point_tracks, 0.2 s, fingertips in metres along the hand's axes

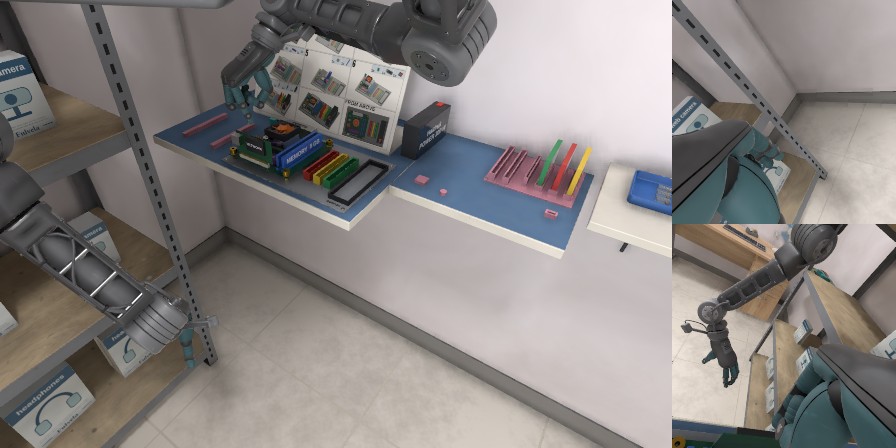R -172 -214 820, 0 79 61, -84 33 -43, 0, tips 21 44 80, 17 48 125, 6 43 75, -10 40 66. L -308 242 851, 0 77 63, 34 60 -73, 96, tips 15 12 123, 21 -106 124, 4 -106 125, -13 -107 122. Camera 1364, 0 -77 -64
0: (240.8, 54.0, 0.747)
1: (253.9, 115.4, 0.824)
2: (244.6, 117.6, 0.816)
3 thumb: (0.021, 0.044, 0.080)
4 index: (0.017, 0.048, 0.125)
5 middle: (0.006, 0.043, 0.075)
6 ring: (-0.010, 0.040, 0.066)
10: (173.1, 301.4, 0.775)
11: (189.6, 362.4, 0.809)
12: (185.2, 317.5, 0.894)
13 thumb: (0.015, 0.012, 0.123)
14 index: (0.021, -0.106, 0.124)
15 middle: (0.004, -0.106, 0.125)
16 ring: (-0.013, -0.107, 0.122)

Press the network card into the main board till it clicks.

0: (246.1, 54.1, 0.748)
1: (254.4, 116.1, 0.823)
2: (244.3, 116.4, 0.818)
4 index: (0.017, 0.047, 0.124)
5 middle: (0.006, 0.043, 0.074)
10: (173.0, 301.5, 0.775)
11: (189.6, 362.5, 0.809)
12: (185.2, 317.6, 0.893)
